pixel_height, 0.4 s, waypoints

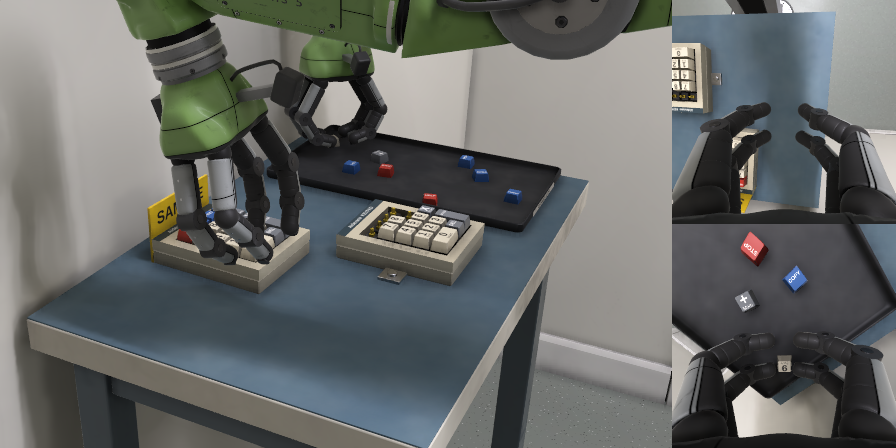R 12 439 1131, 4 100 -8, -92 0 -40, 17, tips 18 -16 130, 18 17 131, -18 17 130, -18 -17 130. L -59 350 685, 32 95 -4, -42 11 -90, 30, tips 18 23 146, 18 -23 147, -18 -23 147, -18 23 147. Base. Camera 452, 1 44 90, 100 -2 0

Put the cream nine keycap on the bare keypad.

R336145010500500500490t500503500i500494500m500494500r500506500 L256234101500500500499t500500500i500500500m500500500r500500500 B500500500
